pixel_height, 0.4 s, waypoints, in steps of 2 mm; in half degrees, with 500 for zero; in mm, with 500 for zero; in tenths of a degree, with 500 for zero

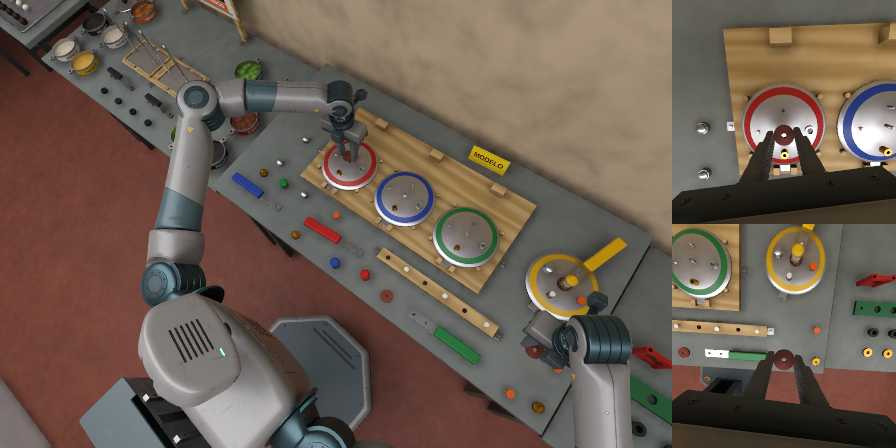R 325 914 54, 0 100 0, 73 0 -68, 37. L -88 1030 648, 0 100 0, 85 0 -53, 36. Base. Camera 1961, -11 92 37, 99 12 0

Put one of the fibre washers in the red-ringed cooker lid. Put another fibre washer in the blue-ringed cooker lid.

R536348524500500500490 L347154464500500500490 B500500500
